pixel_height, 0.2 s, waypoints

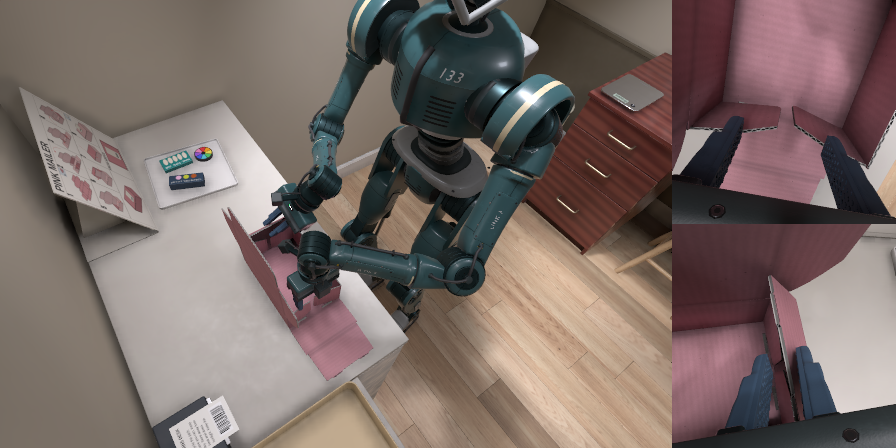R -118 849 590, -62 78 -6, -53 -37 76, 22. L -9 894 423, -1 100 -1, 81 1 58, 67. Base. Camera 977, 4 81 58, 100 -5 0

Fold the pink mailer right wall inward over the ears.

R269223136498499496499 L313298070501500498501 B500500500
